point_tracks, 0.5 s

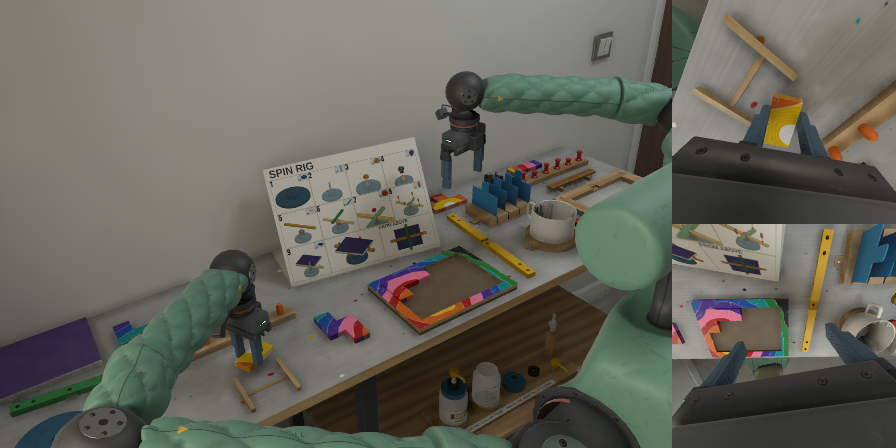R 307 -120 1476, 8 86 50, 74 -38 56, 110. L -181 272 1263, 8 86 50, -83 -22 52, 38. Base. Camera 889, -7 -86 -50
0: (463.1, 127.1, 1.416)
1: (444.6, 183.0, 1.439)
2: (477.8, 164.8, 1.512)
10: (239.0, 308.0, 1.203)
11: (237.6, 349.3, 1.278)
12: (258.5, 358.6, 1.248)
base: (0.000, 0.000, 0.000)

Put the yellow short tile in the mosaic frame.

0: (463.5, 127.0, 1.416)
1: (445.0, 182.9, 1.439)
2: (478.1, 164.8, 1.512)
10: (282.1, 271.7, 1.200)
11: (280.6, 315.4, 1.273)
12: (297.7, 323.5, 1.246)
base: (0.000, 0.000, -0.001)
